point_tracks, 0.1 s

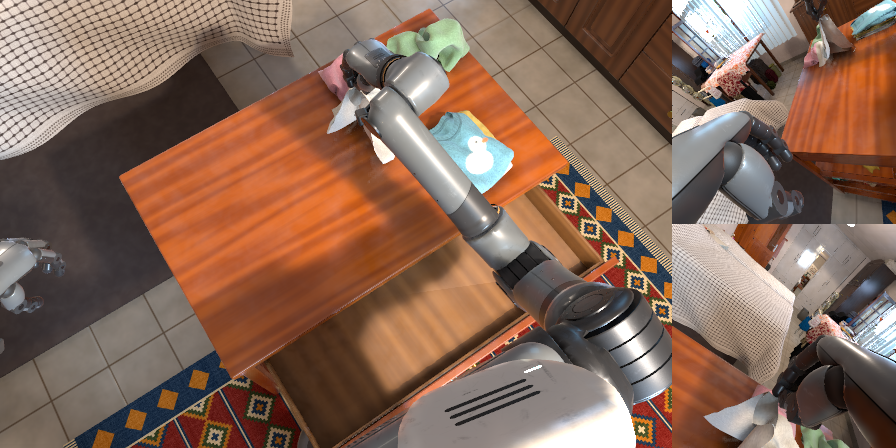R 39 -255 1010, -9 18 98, -49 -87 11, 0, tips 16 52 118, 24 55 123, 6 56 123, -13 53 121. L -437 91 824, 0 35 94, -30 89 -34, 35, tips 17 -21 123, 26 -72 125, 6 -73 125, -15 -73 121. Base. Camera 1834, -1 -36 -93
0: (365.5, 52.0, 0.892)
1: (358.8, 88.2, 1.009)
2: (353.4, 79.0, 1.011)
3: (0.016, 0.052, 0.118)
4: (0.024, 0.055, 0.123)
5: (0.006, 0.056, 0.123)
6: (-0.013, 0.053, 0.121)
10: (-4.0, 260.4, 0.712)
11: (33.7, 300.9, 0.815)
12: (51.2, 266.8, 0.833)
13: (0.017, -0.021, 0.123)
14: (0.026, -0.072, 0.125)
15: (0.006, -0.073, 0.125)
16: (-0.015, -0.073, 0.121)
base: (0.000, 0.000, 0.000)

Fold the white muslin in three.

0: (359.7, 45.6, 0.870)
1: (351.9, 81.8, 0.987)
2: (346.1, 72.6, 0.989)
3: (0.021, 0.067, 0.109)
4: (0.023, 0.041, 0.117)
5: (0.006, 0.049, 0.120)
6: (-0.013, 0.054, 0.121)
10: (3.1, 262.0, 0.719)
11: (39.4, 302.9, 0.821)
12: (56.9, 267.3, 0.840)
13: (0.017, -0.019, 0.123)
14: (0.026, -0.073, 0.125)
